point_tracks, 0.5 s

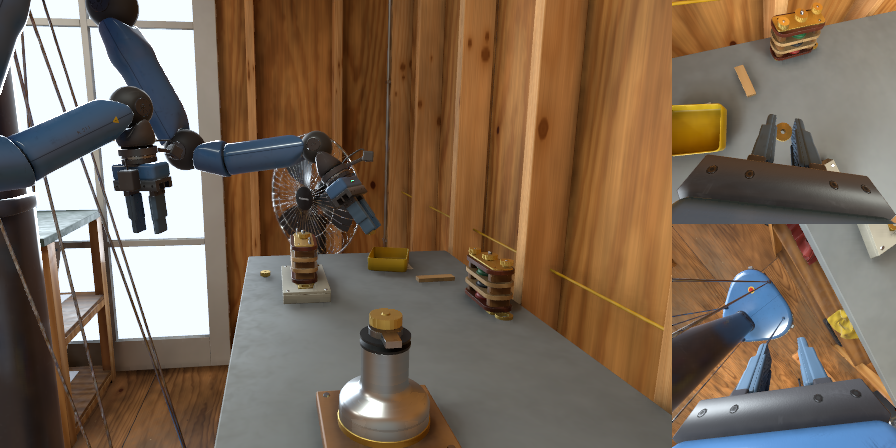R -360 4 953, 5 96 26, 95 3 -31, 38. L 79 4 1118, 56 82 -13, -42 15 -90, 23. Base. Camera 1227, 0 -98 -20
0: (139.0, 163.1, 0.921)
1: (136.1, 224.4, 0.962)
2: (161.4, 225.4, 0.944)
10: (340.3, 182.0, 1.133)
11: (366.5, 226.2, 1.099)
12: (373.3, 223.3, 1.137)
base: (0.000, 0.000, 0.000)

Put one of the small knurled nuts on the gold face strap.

0: (140.2, 163.5, 0.920)
1: (137.1, 224.8, 0.960)
2: (162.4, 225.9, 0.943)
10: (341.5, 182.6, 1.132)
11: (368.4, 226.6, 1.102)
12: (373.7, 224.4, 1.132)
base: (-0.015, 0.011, 0.000)
